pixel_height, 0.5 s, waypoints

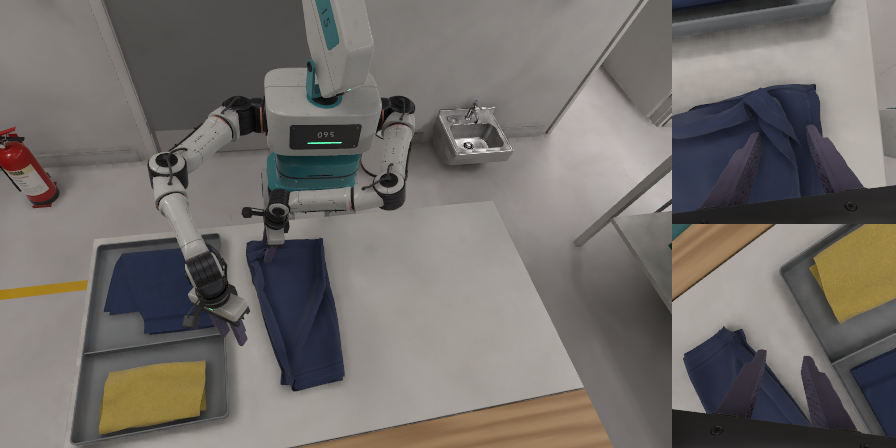R -145 1012 334, 16 97 -18, -87 22 45, 44. L -99 1170 670, -17 99 -3, -20 0 98, 55. Base. Camera 1194, 9 83 56, 99 -11 0

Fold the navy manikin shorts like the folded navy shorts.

L266248024500500500477 B500500500
